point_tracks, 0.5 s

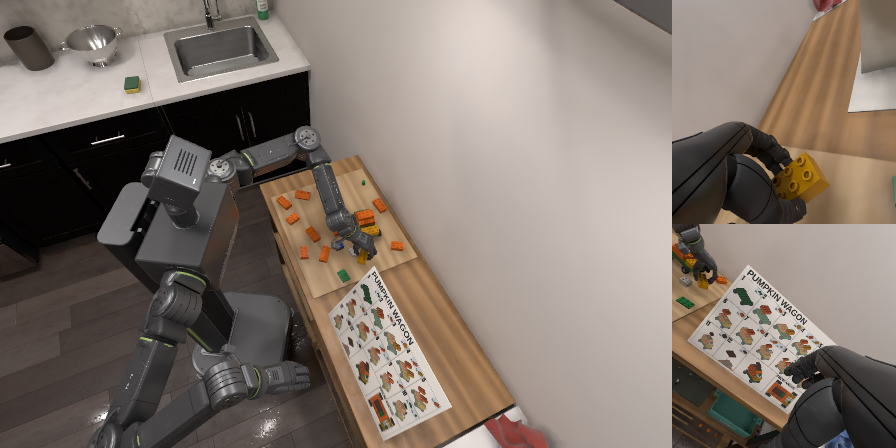R -124 364 855, -2 55 84, 94 -26 20, 81, tips 13 -10 103, 18 89 104, 3 90 105, -11 90 102, -24 88 86. L 101 115 1334, 1 56 83, -96 -22 15, 26, tips 12 -20 104, 20 -58 105, 5 -59 105, -8 -35 47, -18 -35 43. Base. Camera 2068, 2 -55 -83
0: (276.7, 365.7, 0.755)
1: (261.5, 384.2, 0.846)
2: (302.9, 369.3, 0.865)
3: (0.013, -0.010, 0.103)
4: (0.018, 0.089, 0.104)
5: (0.003, 0.090, 0.105)
6: (-0.011, 0.090, 0.102)
7: (-0.024, 0.088, 0.086)
10: (364.3, 237.1, 1.234)
11: (356.3, 252.7, 1.338)
12: (368.6, 255.5, 1.330)
13: (0.012, -0.020, 0.104)
14: (0.020, -0.058, 0.105)
15: (0.005, -0.059, 0.105)
16: (-0.008, -0.035, 0.047)
17: (-0.018, -0.035, 0.043)
base: (0.000, 0.000, 0.000)

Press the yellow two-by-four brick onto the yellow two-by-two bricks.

0: (276.8, 365.5, 0.755)
1: (261.6, 384.1, 0.846)
2: (302.9, 369.2, 0.866)
10: (368.3, 222.3, 1.249)
11: (362.5, 238.3, 1.354)
12: (369.4, 242.8, 1.343)
13: (0.014, -0.040, 0.098)
14: (0.019, -0.048, 0.102)
15: (0.005, -0.051, 0.102)
16: (-0.009, -0.035, 0.047)
